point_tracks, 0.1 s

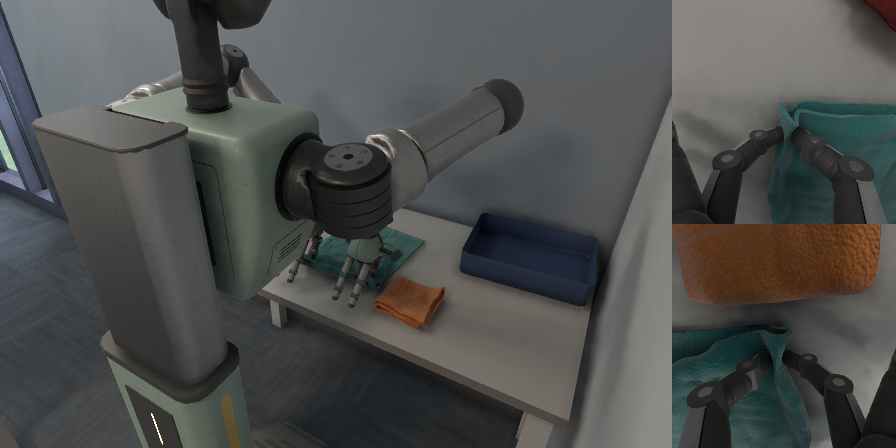R 77 142 1120, 3 84 54, -58 45 -68, 7, tips 0 -19 144, 23 103 129, 0 5 147, -23 102 129. L -75 95 1202, 3 84 53, 58 -45 68, 3, tips 0 15 145, 23 -100 131, 0 -5 146, -23 -100 131. Base. Camera 726, -1 -85 -52
0: (366.1, 240.4, 1.056)
1: (368.4, 276.5, 1.129)
2: (362.7, 282.2, 1.111)
3: (0.000, -0.019, 0.144)
4: (0.023, 0.103, 0.129)
5: (0.000, 0.005, 0.147)
6: (-0.023, 0.102, 0.129)
10: (304.0, 220.4, 1.138)
11: (309.7, 255.8, 1.209)
12: (304.5, 260.1, 1.194)
13: (0.000, 0.015, 0.145)
14: (0.023, -0.100, 0.131)
15: (0.000, -0.005, 0.146)
16: (-0.023, -0.100, 0.131)
base: (0.000, 0.000, 0.000)

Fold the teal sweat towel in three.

0: (368.8, 232.2, 1.055)
1: (370.2, 269.9, 1.125)
2: (366.0, 274.1, 1.112)
3: (0.000, -0.004, 0.138)
4: (0.023, 0.097, 0.134)
5: (0.000, -0.018, 0.133)
6: (-0.023, 0.096, 0.134)
10: (306.5, 212.7, 1.137)
11: (311.5, 249.0, 1.207)
12: (306.9, 252.6, 1.194)
13: (0.000, -0.002, 0.137)
14: (0.023, -0.094, 0.136)
15: (0.000, 0.018, 0.133)
16: (-0.023, -0.094, 0.136)
